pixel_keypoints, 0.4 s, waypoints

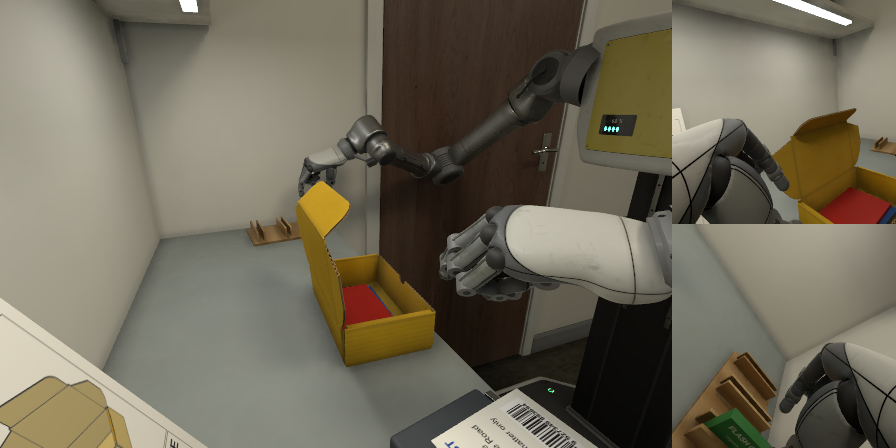R -71 -88 974, -32 78 54, -90 -8 -42, 22, tips 14 24 134, 16 78 136, 7 47 80, -11 43 72. L 141 57 351, -25 52 82, 92 39 4, 18, tips 15 -27 134, 16 -75 135, 7 -47 80, -11 -44 71. Base. Camera 343, -2 -95 -32

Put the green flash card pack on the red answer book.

R487398512481454511468452511t500500500i500500500m500500500r500500500 L728490500649590500620571500t500500499i500500500m500500500r500500500 B500500500
